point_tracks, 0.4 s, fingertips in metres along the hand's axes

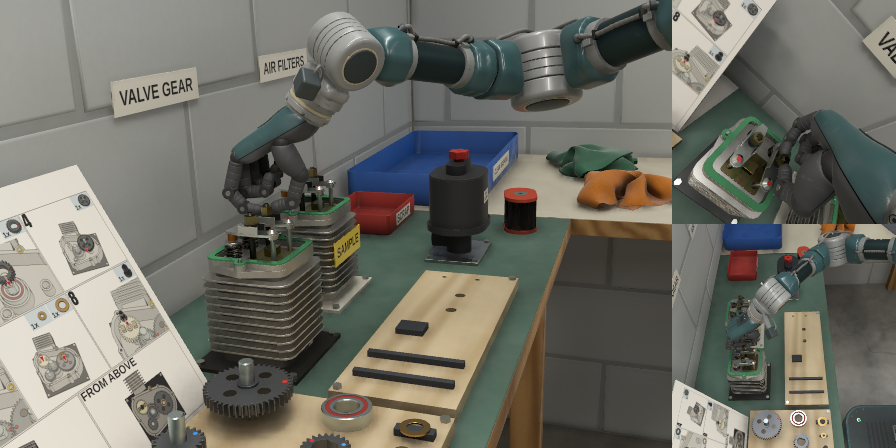R -85 -9 944, 5 96 27, -97 -2 24, 1, tips 14 35 106, 21 58 109, 7 44 72, -10 41 64, -21 40 58. Base. Camera 1240, -5 -96 -28
0: (258.9, 118.5, 0.912)
1: (274.3, 215.9, 0.942)
2: (258.0, 215.6, 0.947)
3 thumb: (0.014, 0.035, 0.106)
4 index: (0.021, 0.058, 0.109)
5 middle: (0.007, 0.044, 0.072)
6 ring: (-0.010, 0.041, 0.064)
7 little: (-0.021, 0.040, 0.058)
base: (0.000, 0.000, 0.000)

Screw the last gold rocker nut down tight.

0: (259.0, 118.6, 0.912)
1: (276.2, 216.1, 0.941)
2: (256.2, 215.7, 0.948)
3 thumb: (0.013, 0.032, 0.106)
4 index: (0.024, 0.061, 0.108)
5 middle: (0.007, 0.044, 0.071)
